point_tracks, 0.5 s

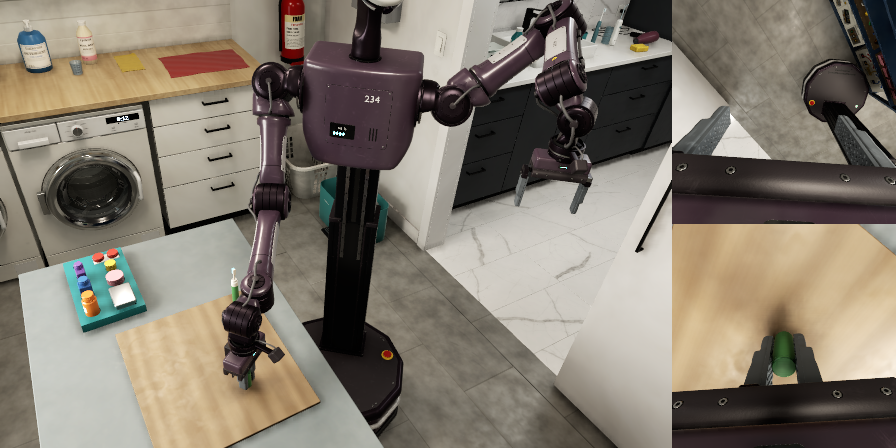R -211 369 1247, -5 80 60, -39 54 -75, 19. L 464 -46 1160, -6 80 60, -99 -14 9, 110. Base. Camera 1085, 5 -80 -60
0: (243.4, 345.3, 1.175)
1: (250.2, 372.3, 1.261)
2: (241.6, 384.9, 1.232)
10: (562.1, 154.8, 1.088)
11: (515.0, 198.3, 1.166)
12: (575.2, 206.4, 1.154)
base: (0.000, 0.000, 0.000)

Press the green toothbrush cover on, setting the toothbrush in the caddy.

0: (242.9, 340.2, 1.164)
1: (247.6, 370.8, 1.244)
2: (243.2, 377.2, 1.229)
10: (562.1, 154.7, 1.088)
11: (514.9, 198.3, 1.166)
12: (575.2, 206.3, 1.154)
